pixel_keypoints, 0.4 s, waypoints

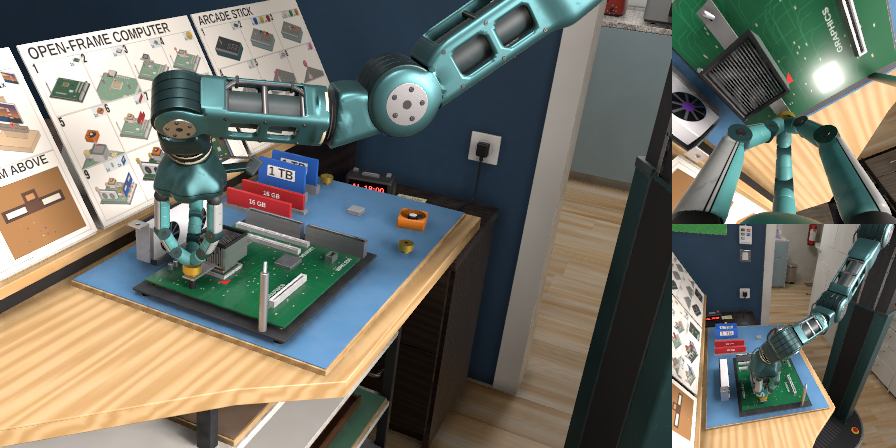R -201 41 1030, -8 91 41, 0 41 -91, 0, tips 0 -7 152, 6 3 152, -6 3 152. Base. Camera 563, 7 -91 -41

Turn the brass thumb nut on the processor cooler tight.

R355420497357531504353548492t500517490i478488485m520488485 B500500500
